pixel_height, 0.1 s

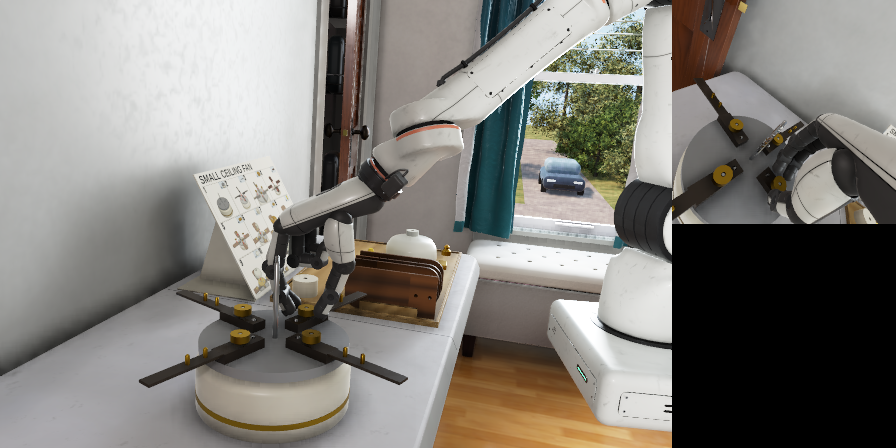R -27 304 801, -5 100 2, -96 -5 27, 23, tips 21 44 177, 34 89 178, 9 88 178, -14 57 94, -30 56 85. Base. Camera 432, 1 23 97, 100 -5 0

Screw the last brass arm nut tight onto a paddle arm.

R306302126500489501494t500501500i500495500m500495500r499500500l500500500 B500500500
